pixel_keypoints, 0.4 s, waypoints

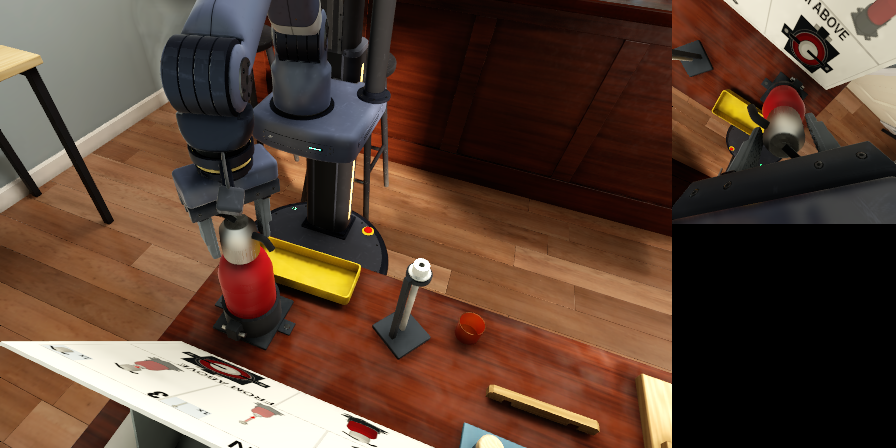R -131 18 531, -4 71 70, -83 36 -42, 61. Camera 590, 4 -70 -71

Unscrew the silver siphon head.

R390416510431505508375539508
